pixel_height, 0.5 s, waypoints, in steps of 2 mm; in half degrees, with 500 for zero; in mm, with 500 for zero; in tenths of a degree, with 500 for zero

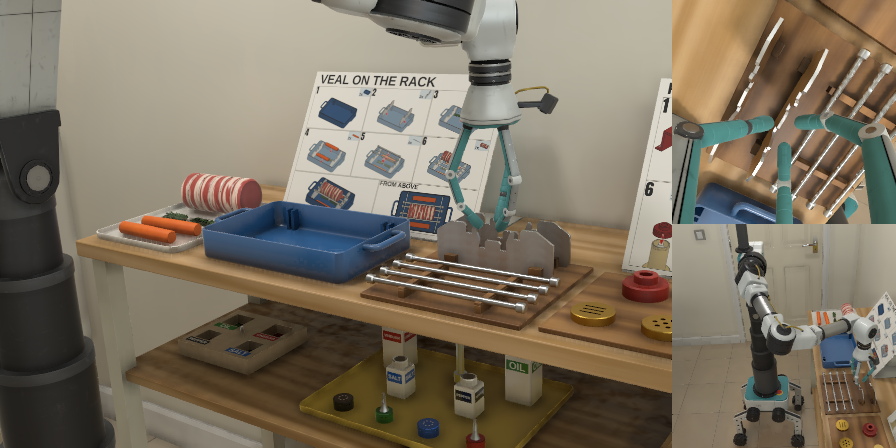R 209 366 1220, 0 100 0, -61 0 -79, 26, tips 0 -19 199, 17 10 200, -17 10 199. Base. Camera 1251, -2 28 96, 100 6 0

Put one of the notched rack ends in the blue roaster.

R491242425t500500500i500500500m500500500 B500500500
